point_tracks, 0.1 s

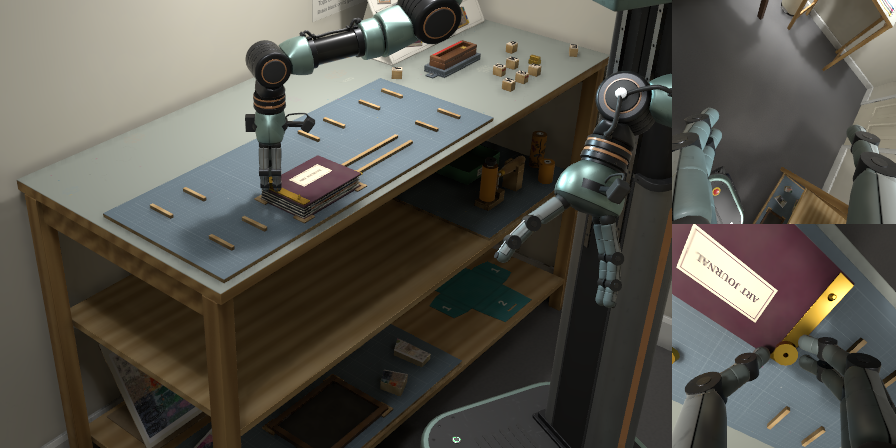R -123 -89 1920, -1 85 53, 1 53 -85, 29, tips 0 -23 145, 12 23 147, -12 23 146. L 281 63 1272, -39 92 -2, -91 -38 -16, 126, tips 0 75 145, 12 -74 147, -12 -74 147. Base. Camera 1008, 1 -85 -53
0: (269.2, 120.5, 1.856)
1: (271.7, 170.6, 1.941)
2: (270.5, 183.1, 1.900)
3: (0.000, -0.023, 0.145)
4: (0.012, 0.023, 0.147)
5: (-0.012, 0.023, 0.146)
10: (592.1, 185.7, 1.275)
11: (505.6, 250.8, 1.260)
12: (606.1, 294.0, 1.283)
13: (0.000, 0.075, 0.145)
14: (0.012, -0.074, 0.147)
15: (-0.012, -0.074, 0.147)
base: (0.000, 0.000, 0.000)

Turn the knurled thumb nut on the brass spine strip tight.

0: (268.7, 120.3, 1.857)
1: (265.1, 171.2, 1.938)
2: (276.4, 182.3, 1.902)
4: (0.012, 0.023, 0.146)
10: (592.2, 185.8, 1.275)
11: (505.6, 250.8, 1.260)
12: (606.0, 294.2, 1.283)
